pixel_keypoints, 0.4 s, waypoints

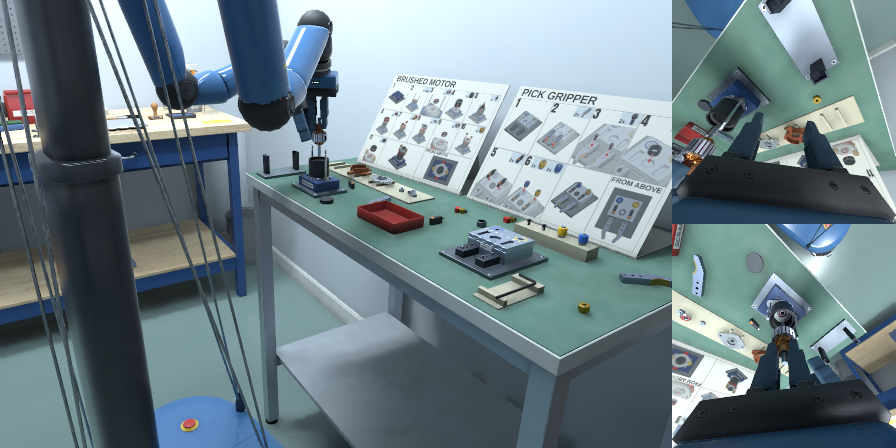R -42 -252 1241, 2 84 54, -99 -6 13, 16. L -73 -244 1383, 30 94 18, 27 -26 93, 56. Base. Camera 380, 1 -93 -36

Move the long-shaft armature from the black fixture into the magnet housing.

R480275500488348500477347499 L475304504479365519472373520 B500500500
